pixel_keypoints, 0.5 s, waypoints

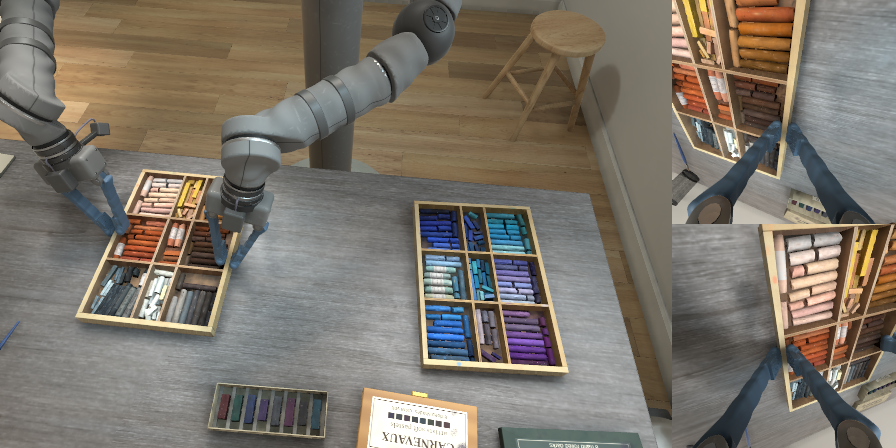R -418 4 806, 22 74 64, 97 -10 -22, 8. L -196 61 775, -30 69 66, 95 28 13, 8. Camera 720, 2 -54 -84

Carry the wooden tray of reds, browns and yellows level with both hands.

R244426503272504506292501501 L402479504406553505379542501
